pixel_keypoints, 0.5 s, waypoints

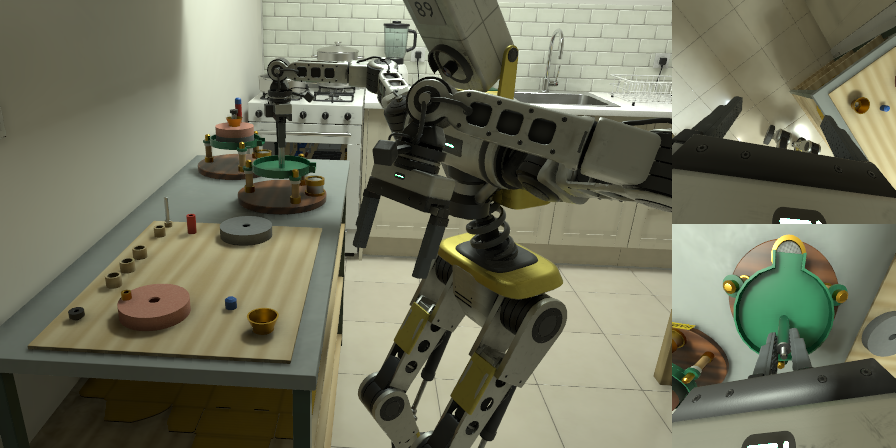R -162 -241 1669, -1 93 37, 26 36 -90, 17. L 74 40 775, -26 95 17, -61 -30 73, 110. Base. Camera 575, 2 -93 -37

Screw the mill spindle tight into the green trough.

R444317500444375504447381497 L577416500 B500500500
